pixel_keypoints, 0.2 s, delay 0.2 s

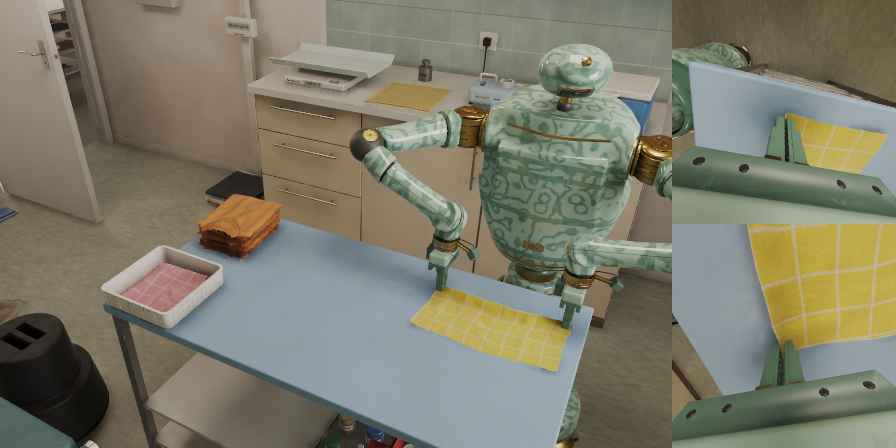R 285 166 1594, -1 88 47, -49 41 -77, 5. L 572 245 1457, -2 88 47, -48 41 -78, 2. Base. Camera 1001, -2 -85 -52

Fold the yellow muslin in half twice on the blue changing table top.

R609529507608578513602593499 L739582507727650499731633515 B500500500
